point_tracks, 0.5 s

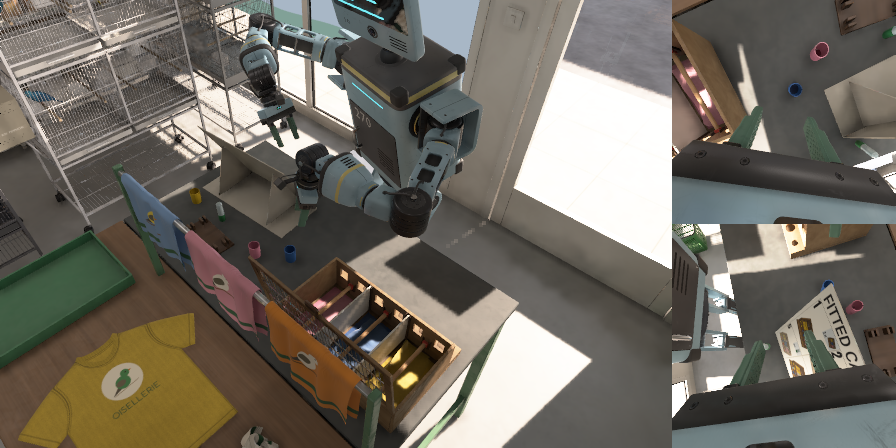R -156 -276 1573, 35 87 35, -72 49 -49, 56. L -106 -28 1432, -21 71 67, -20 -70 68, 59. Base. Camera 1242, 0 -70 -72
0: (272.6, 103.5, 1.531)
1: (296.0, 134.0, 1.592)
2: (278.2, 143.3, 1.555)
10: (306.0, 182.6, 1.351)
11: (297.3, 204.7, 1.458)
12: (301.3, 222.9, 1.405)
base: (0.000, 0.000, 0.000)

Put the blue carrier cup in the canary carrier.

0: (272.7, 103.5, 1.531)
1: (296.1, 134.0, 1.591)
2: (278.2, 143.3, 1.554)
10: (297.3, 198.2, 1.415)
11: (289.4, 218.2, 1.522)
12: (292.9, 236.1, 1.468)
